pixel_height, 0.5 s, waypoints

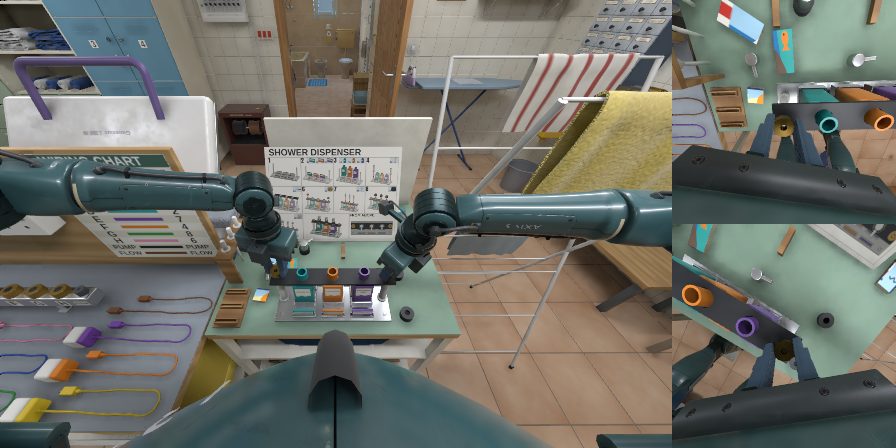R 122 433 300, -15 98 16, 71 0 70, 26. L -137 428 300, 0 100 -1, 97 0 -25, 27. Base. Head 0 44. Camera 564, 0 69 72, 100 0 0

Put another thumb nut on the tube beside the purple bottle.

R388270129499500499511 L276270129500500500489 B500500500
